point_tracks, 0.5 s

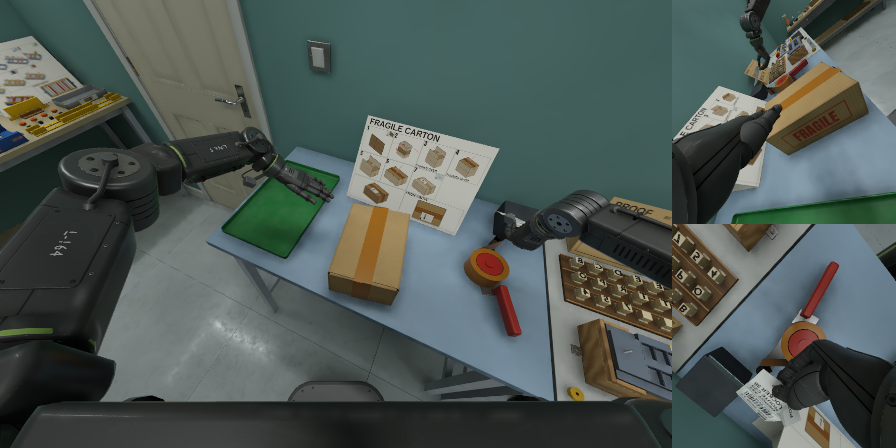R 496 12 623, 35 -34 87, -18 89 42, 0, tips 13 35 104, 17 43 105, 4 42 105, -10 39 102, -23 40 92. L -101 -62 683, 6 64 77, -100 -2 9, 25, tips 47 -88 62, 23 -121 81, 3 -129 85, -15 -120 85, -34 -103 72. Base. Head 0 52. Camera 1530, 0 -61 -79
0: (541.3, 246.9, 0.519)
1: (524.6, 224.1, 0.619)
2: (520.7, 230.7, 0.627)
3: (0.013, 0.035, 0.104)
4: (0.017, 0.043, 0.105)
5: (0.004, 0.042, 0.105)
6: (-0.010, 0.039, 0.102)
7: (-0.023, 0.040, 0.092)
10: (292.0, 167.6, 0.590)
11: (292.7, 201.4, 0.685)
12: (307.9, 201.6, 0.681)
13: (0.047, -0.088, 0.062)
14: (0.023, -0.121, 0.081)
15: (0.003, -0.129, 0.085)
16: (-0.015, -0.120, 0.085)
17: (-0.034, -0.103, 0.072)
base: (0.000, 0.000, 0.000)
head: (-0.001, 0.909)

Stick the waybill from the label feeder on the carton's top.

0: (478.0, 247.8, 0.479)
1: (468.6, 224.0, 0.582)
2: (465.8, 231.3, 0.589)
3: (0.015, 0.050, 0.097)
4: (0.017, 0.033, 0.101)
5: (0.004, 0.038, 0.103)
6: (-0.010, 0.038, 0.102)
7: (-0.023, 0.040, 0.091)
10: (292.1, 167.6, 0.590)
11: (292.8, 201.3, 0.685)
12: (308.0, 201.5, 0.681)
13: (0.047, -0.087, 0.062)
14: (0.023, -0.120, 0.082)
15: (0.003, -0.128, 0.086)
16: (-0.015, -0.122, 0.081)
head: (0.001, 0.909)
